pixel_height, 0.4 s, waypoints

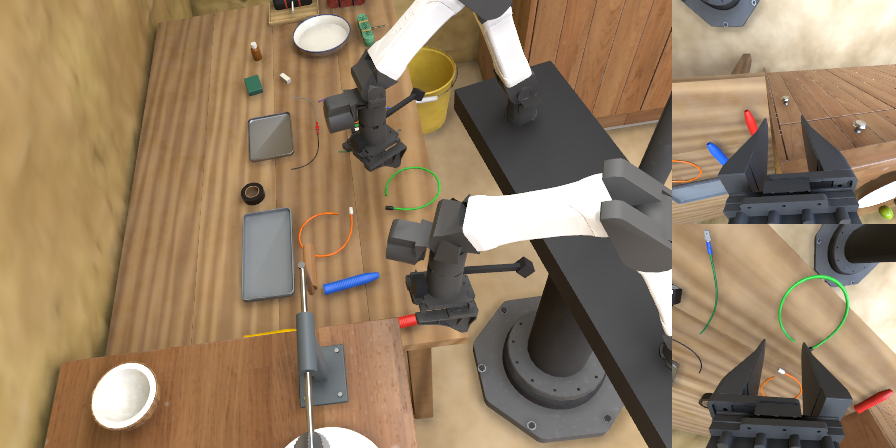R -23 1005 870, -5 100 -6, 60 -2 -80, 49. L 82 962 449, -13 97 -20, 16 -18 -97, 45. Camera 1088, -12 81 57, 99 14 0

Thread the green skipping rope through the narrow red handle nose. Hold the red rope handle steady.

R391160061498488503497 L433290102
